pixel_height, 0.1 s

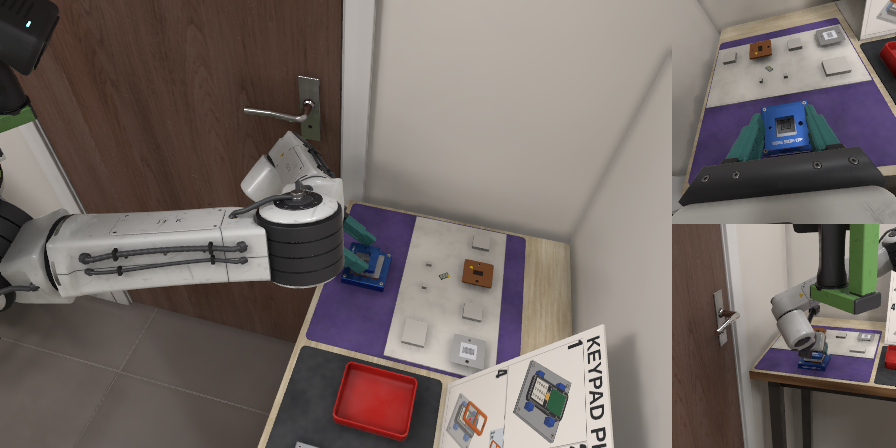R 54 771 615, 77 60 -21, -26 0 -97, 57. Base. Camera 829, 0 75 66, 100 0 0

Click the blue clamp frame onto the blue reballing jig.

R363251058500500500490 B500500500
